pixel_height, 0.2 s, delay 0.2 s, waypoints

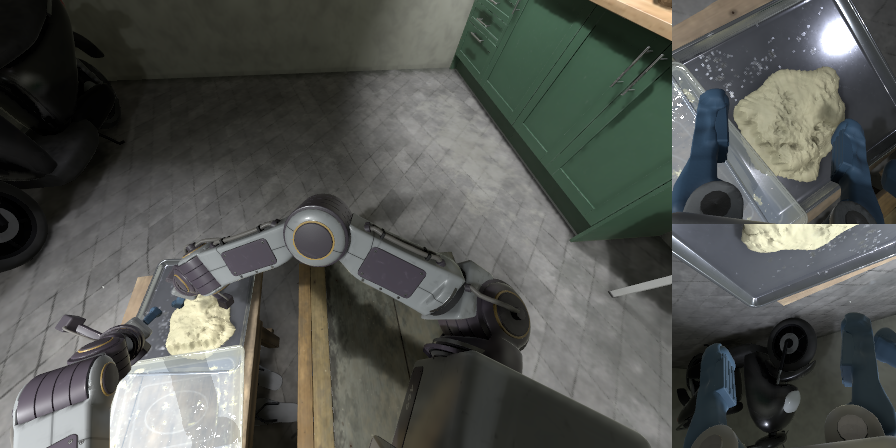R -358 559 181, -58 81 11, -19 0 -98, 72. L -438 558 88, -45 79 42, 68 0 74, 70. Base. Camera 776, 0 84 54, 100 0 0

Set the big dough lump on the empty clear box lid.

R195290176500499500500 L148329178499501500499 B500500500
